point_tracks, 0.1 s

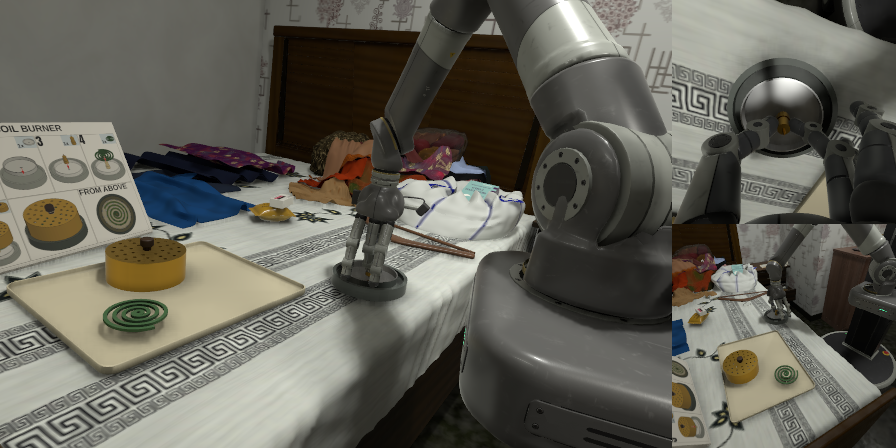R 81 82 1028, -13 95 27, -33 22 -92, 11, tips 0 -19 175, 30 95 176, 0 15 178, -30 95 176. Base. Camera 413, 12 -95 -28
0: (379.3, 208.2, 0.995)
1: (372.8, 257.8, 1.042)
2: (369.3, 262.0, 1.013)
3: (0.000, -0.019, 0.175)
4: (0.030, 0.095, 0.176)
5: (0.000, 0.015, 0.178)
6: (-0.030, 0.095, 0.176)
base: (0.000, 0.000, 0.000)

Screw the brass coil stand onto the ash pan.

0: (379.1, 209.2, 0.995)
1: (372.1, 259.5, 1.037)
2: (369.8, 262.2, 1.019)
3: (0.000, -0.009, 0.171)
4: (0.030, 0.094, 0.176)
5: (0.000, -0.001, 0.170)
